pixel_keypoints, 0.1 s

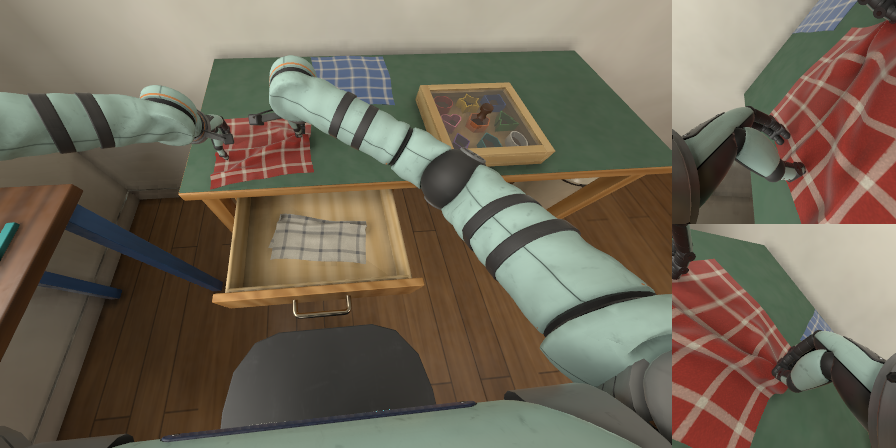R -91 -222 573, -1 45 89, -8 -89 44, 0, tips 11 41 101, 17 39 102, 4 46 104. L -273 -191 578, -3 41 91, 8 91 -40, 38, tips 13 -14 104, 17 -64 105, 4 -65 105. Base. Head -5 50. Camera 1256, 2 -45 -89

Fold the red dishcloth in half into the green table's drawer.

R455296501t505518489i499490494m500491496 L368324508390401504393372509t500501500i500499500m500500500
